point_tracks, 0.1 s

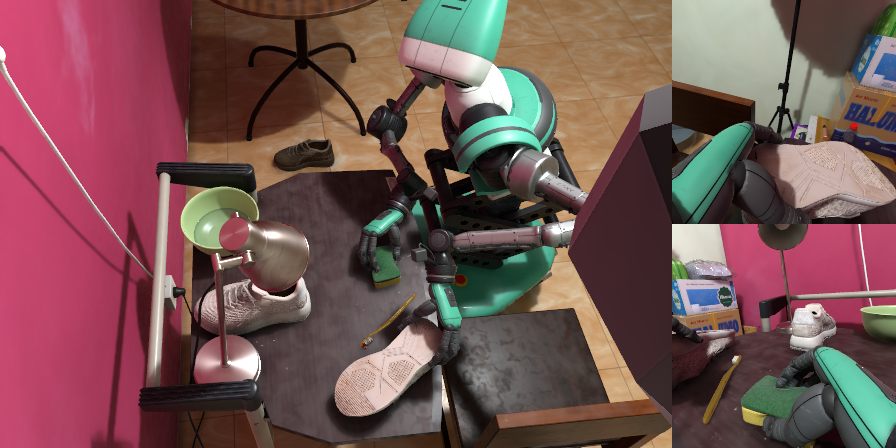R 112 100 1410, 4 100 7, -88 7 -47, 40, tips 17 15 125, 21 67 125, 4 73 126, -13 70 122, -28 67 110. L 175 253 1223, -53 79 30, -61 -61 51, 83, tips 15 6 124, 21 -93 126, 4 -92 125, -12 -92 121, -27 -90 109. Camera 1910, 1 -59 -81
0: (379.9, 214.7, 1.401)
1: (391.9, 263.0, 1.424)
2: (371.0, 265.6, 1.396)
3: (0.017, 0.015, 0.125)
4: (0.021, 0.067, 0.125)
5: (0.004, 0.073, 0.126)
6: (-0.013, 0.070, 0.122)
7: (-0.028, 0.067, 0.110)
10: (452.6, 300.9, 1.186)
11: (402.0, 326.7, 1.249)
12: (435.8, 361.9, 1.196)
13: (0.015, 0.006, 0.124)
14: (0.021, -0.093, 0.126)
15: (0.004, -0.092, 0.125)
16: (-0.012, -0.092, 0.121)
17: (-0.027, -0.090, 0.109)

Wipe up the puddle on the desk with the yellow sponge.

0: (369.9, 210.0, 1.413)
1: (379.4, 258.3, 1.433)
2: (363.8, 260.1, 1.413)
3: (0.015, 0.022, 0.124)
4: (0.021, 0.069, 0.126)
5: (0.004, 0.069, 0.124)
6: (-0.013, 0.068, 0.122)
7: (-0.027, 0.067, 0.109)
10: (452.5, 301.3, 1.187)
11: (404.2, 329.5, 1.246)
12: (432.9, 359.6, 1.201)
13: (0.011, -0.009, 0.126)
14: (0.021, -0.084, 0.127)
15: (0.005, -0.085, 0.125)
16: (-0.012, -0.087, 0.121)
17: (-0.027, -0.088, 0.110)
